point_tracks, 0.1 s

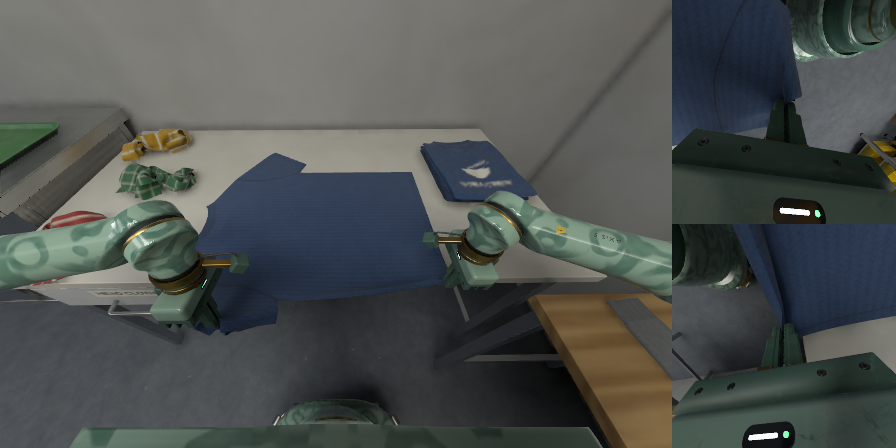R 260 130 512, 0 65 76, -1 -76 65, 4. L -233 178 421, 0 79 62, 1 62 -79, 3. Base. Head 0 50. Camera 1318, 0 -64 -77
0: (473.6, 250.4, 0.421)
1: (450.7, 284.6, 0.504)
2: (447.1, 274.9, 0.520)
10: (184.3, 277.3, 0.347)
11: (208.5, 323.9, 0.412)
12: (213.8, 312.1, 0.430)
base: (0.000, 0.000, 0.000)
head: (-0.001, 0.872)

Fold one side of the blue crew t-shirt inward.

0: (473.7, 249.3, 0.421)
1: (450.6, 283.4, 0.505)
2: (447.3, 274.4, 0.519)
10: (183.5, 273.5, 0.345)
11: (208.2, 320.2, 0.411)
12: (212.8, 310.1, 0.427)
